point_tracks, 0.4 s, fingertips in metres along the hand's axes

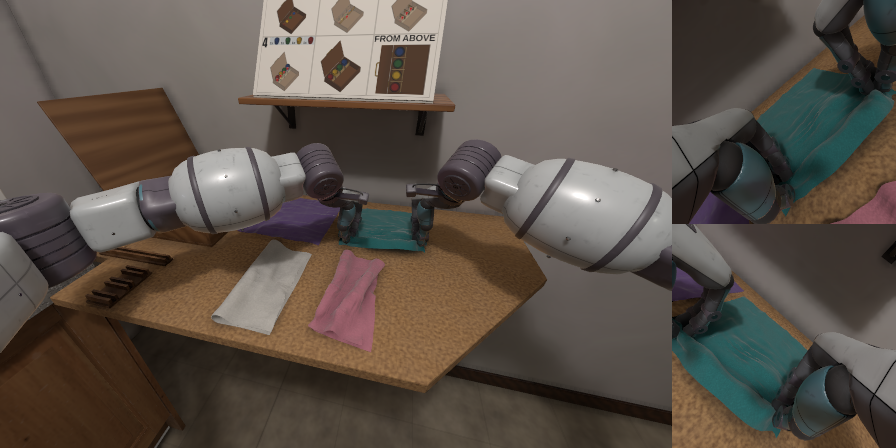R 218 33 693, 1 85 53, -1 -53 85, 0, tips 21 48 154, 30 65 156, 5 61 155. L 32 32 730, -1 84 54, -43 48 -76, 0, tips 22 -49 151, 30 -67 153, 6 -69 153. Base. Head 10 32. Camera 1328, 0 -85 -52
0: (426.8, 193.5, 0.630)
1: (420.1, 237.8, 0.684)
2: (418.0, 233.4, 0.701)
3 thumb: (0.021, 0.048, 0.154)
4 index: (0.030, 0.065, 0.156)
5 middle: (0.005, 0.061, 0.155)
10: (348.3, 195.2, 0.666)
11: (345.1, 236.6, 0.723)
12: (348.0, 232.9, 0.738)
13 thumb: (0.022, -0.049, 0.151)
14 index: (0.030, -0.067, 0.153)
15 middle: (0.006, -0.069, 0.153)
base: (0.000, 0.000, 0.000)
head: (0.170, 0.551)

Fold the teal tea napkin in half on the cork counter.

0: (426.6, 193.7, 0.631)
1: (419.9, 237.9, 0.685)
2: (417.8, 233.6, 0.702)
3 thumb: (0.023, 0.065, 0.148)
4 index: (0.029, 0.051, 0.151)
5 middle: (0.006, 0.056, 0.152)
10: (348.4, 195.4, 0.666)
11: (345.0, 236.9, 0.723)
12: (347.9, 233.1, 0.738)
13 thumb: (0.022, -0.056, 0.149)
14 index: (0.029, -0.061, 0.151)
15 middle: (0.006, -0.065, 0.153)
head: (0.168, 0.550)
